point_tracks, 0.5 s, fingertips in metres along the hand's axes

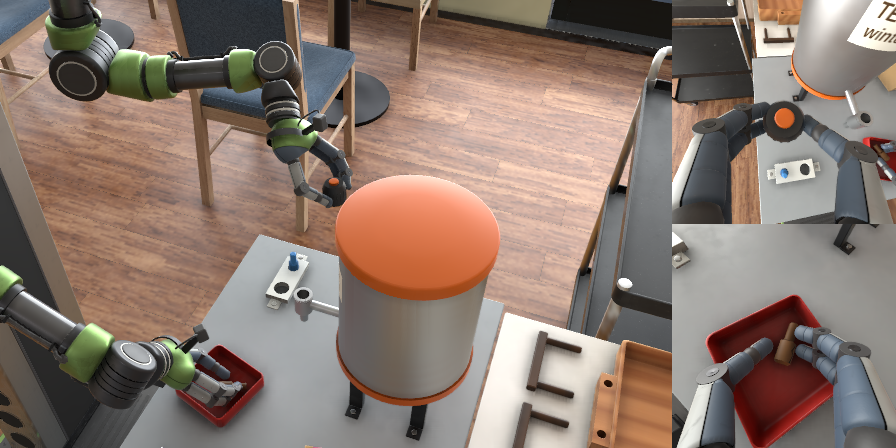R -187 268 1221, 65 40 64, 41 52 -75, 24, tips 0 -21 145, 12 20 147, -12 20 147. L -4 -57 1254, 60 77 21, -54 58 -61, 32, tips 0 25 144, 12 -23 146, -12 -25 146. Camera 1068, 0 -72 -70
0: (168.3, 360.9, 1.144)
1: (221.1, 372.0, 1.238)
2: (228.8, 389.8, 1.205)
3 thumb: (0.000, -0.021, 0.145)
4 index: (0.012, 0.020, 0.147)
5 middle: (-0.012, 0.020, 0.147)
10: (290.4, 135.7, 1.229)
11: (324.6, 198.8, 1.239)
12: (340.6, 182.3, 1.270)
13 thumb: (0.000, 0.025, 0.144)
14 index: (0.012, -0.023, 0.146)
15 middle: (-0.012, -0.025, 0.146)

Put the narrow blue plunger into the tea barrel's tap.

0: (167.2, 347.0, 1.130)
1: (220.9, 358.7, 1.223)
2: (229.1, 376.1, 1.190)
3 thumb: (0.000, -0.022, 0.145)
5 middle: (-0.012, 0.021, 0.146)
10: (290.3, 135.6, 1.229)
11: (326.9, 196.4, 1.243)
12: (338.3, 184.6, 1.265)
13 thumb: (0.000, -0.004, 0.132)
14 index: (0.012, 0.001, 0.136)
15 middle: (-0.012, 0.005, 0.133)
